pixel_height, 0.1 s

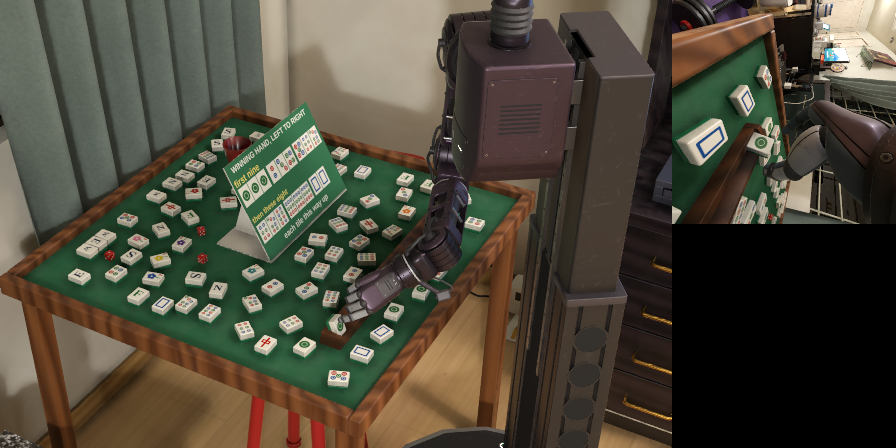R 28 1293 1584, -61 70 38, -58 -6 -81, 32, tips 13 8 105, 13 70 106, 6 37 58, -8 34 52, -18 33 46. Base. Camera 1367, 0 57 82, 100 0 0

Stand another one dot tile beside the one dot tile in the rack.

R363302083475524488499t500501500i500500500m500500503r500500502l500500501 B500500500
